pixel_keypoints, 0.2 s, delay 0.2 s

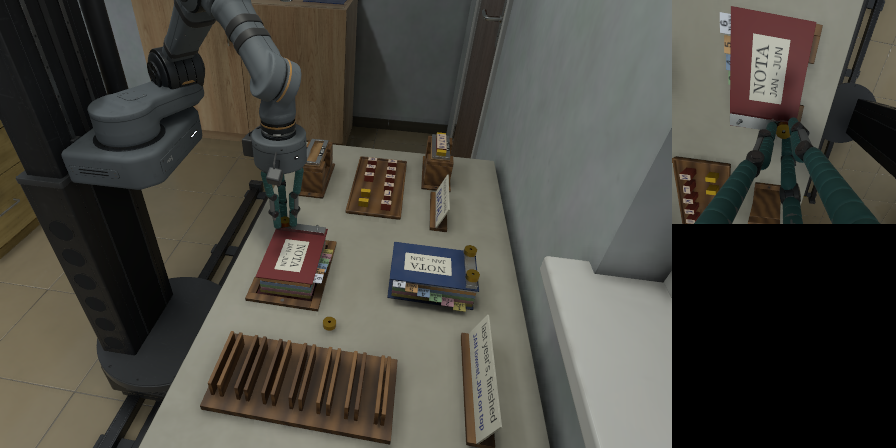R -108 -12 939, -2 78 62, -74 41 -53, 22. Base. Camera 655, 2 -78 -62

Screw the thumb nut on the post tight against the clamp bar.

R445417500453479510442502489 B500500500
